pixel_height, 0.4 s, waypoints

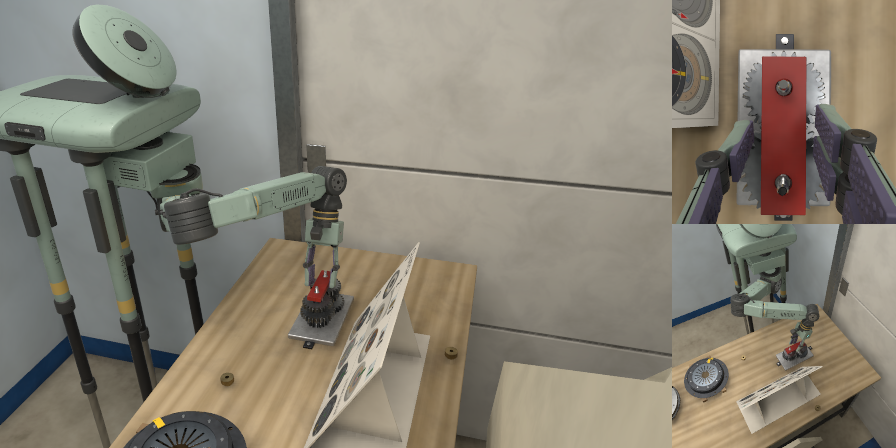R -50 803 1186, -9 94 -34, -96 1 27, 46. Base. Camera 925, -1 48 88, 100 2 0

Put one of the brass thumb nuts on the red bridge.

R321269145500498500501 B499500500
